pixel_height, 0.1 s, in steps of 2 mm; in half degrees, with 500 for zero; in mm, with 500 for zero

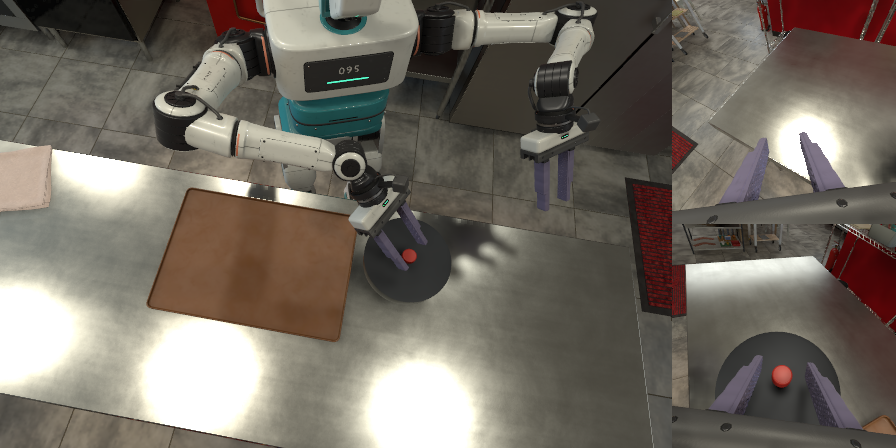R 189 776 244, 56 69 -46, -62 -2 -78, 64. L 504 736 356, 29 75 -60, -90 0 -44, 46. Camera 1883, 3 93 37, 100 -3 0

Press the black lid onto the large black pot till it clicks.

R409241573500500500512 L552198573
